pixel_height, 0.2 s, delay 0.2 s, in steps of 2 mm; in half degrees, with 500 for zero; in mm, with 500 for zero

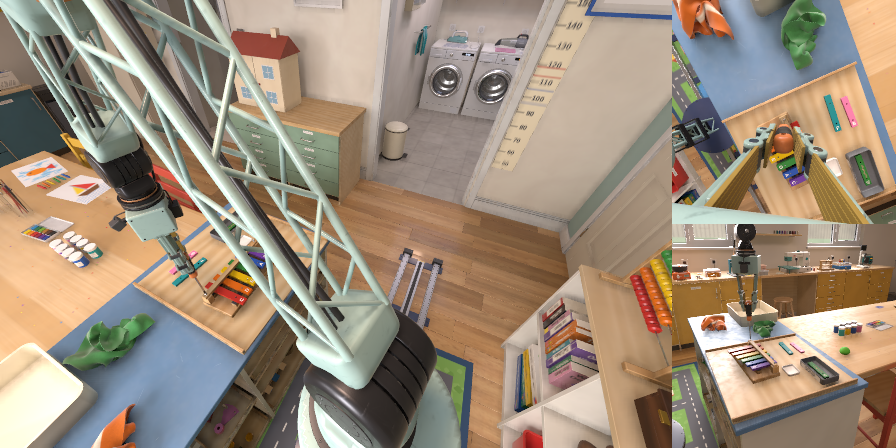R -453 635 498, 0 100 0, -51 0 86, 32. Camera 1648, 0 69 72, 100 0 0

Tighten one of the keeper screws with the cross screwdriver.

R184261506500427500468
